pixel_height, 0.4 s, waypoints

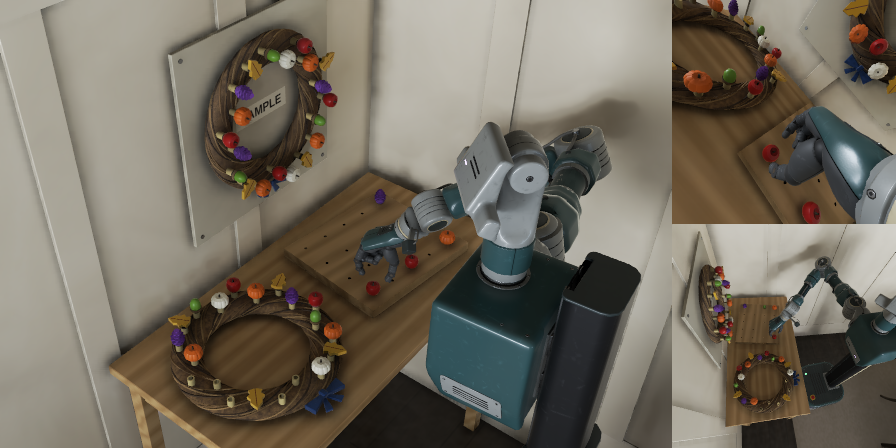R 92 1225 1355, -3 100 -1, -94 -3 33, 29, tips 15 17 125, 15 77 125, 7 44 74, -10 40 66, -21 39 59. Base. Camera 1317, 0 62 78, 100 0 0

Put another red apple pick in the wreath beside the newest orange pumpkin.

R373283058500500500499t500500500i501500500m500500501r500500500l500500500 B500500500
